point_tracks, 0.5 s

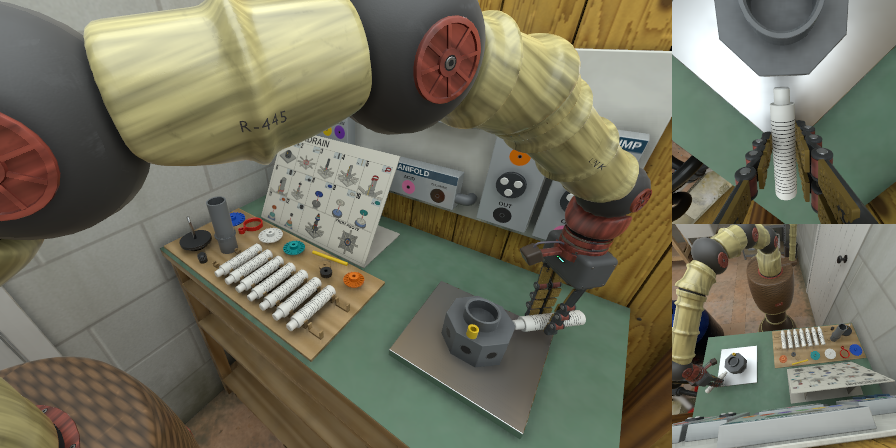R 401 179 605, 5 83 56, -11 -55 83, 26. Base. Camera 571, -3 -83 -56
0: (568.2, 270.0, 0.538)
1: (553.2, 326.7, 0.586)
2: (537.5, 307.4, 0.624)
base: (0.000, 0.000, 0.000)

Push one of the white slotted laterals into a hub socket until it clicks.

0: (556.2, 271.5, 0.542)
1: (541.2, 326.0, 0.593)
2: (529.1, 310.2, 0.624)
